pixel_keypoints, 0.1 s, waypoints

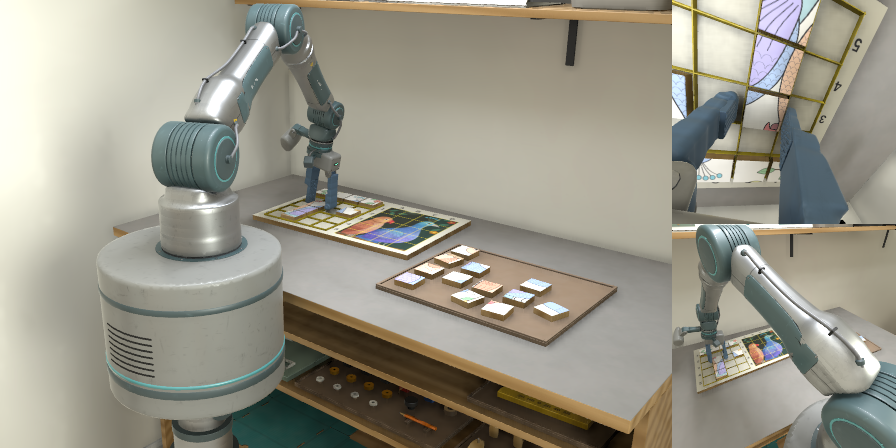R -65 -70 2075, -16 89 43, -77 -39 51, 56. Base. Camera 652, 0 -94 -33

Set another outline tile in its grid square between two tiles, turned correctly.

R486387488490456489469441489 B501500500
